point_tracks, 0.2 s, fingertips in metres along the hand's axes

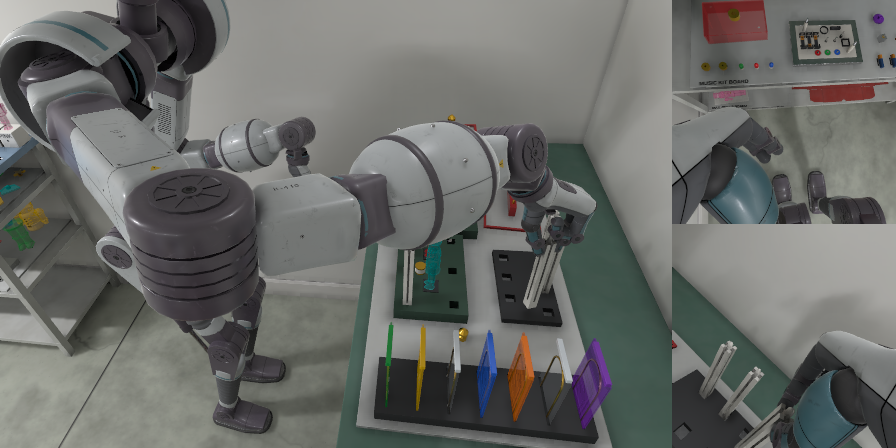R 376 38 808, 10 76 65, 99 -15 2, 2, tips 21 42 152, 24 74 154, 9 54 80. L -141 -10 1327, -58 80 15, -76 -47 -46, 119, tips 21 14 152, 30 -130 154, 6 -130 154. Base. Camera 1635, -7 -75 -65
0: (562.9, 189.9, 0.731)
1: (541.9, 245.4, 0.808)
2: (554.1, 243.6, 0.809)
3 thumb: (0.021, 0.042, 0.152)
4 index: (0.024, 0.074, 0.154)
5 middle: (0.009, 0.054, 0.080)
10: (310.1, 185.9, 1.309)
11: (266.5, 208.0, 1.296)
12: (305.2, 230.5, 1.359)
13 thumb: (0.021, 0.014, 0.152)
14 index: (0.030, -0.130, 0.154)
15 middle: (0.006, -0.130, 0.154)
base: (0.000, 0.000, 0.000)

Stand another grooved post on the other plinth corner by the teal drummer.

0: (549.7, 189.2, 0.731)
1: (530.4, 244.7, 0.808)
2: (540.5, 241.7, 0.811)
3 thumb: (0.022, 0.054, 0.148)
4 index: (0.026, 0.061, 0.150)
5 middle: (0.009, 0.055, 0.080)
10: (310.1, 186.0, 1.309)
11: (266.4, 208.0, 1.296)
12: (305.2, 230.6, 1.359)
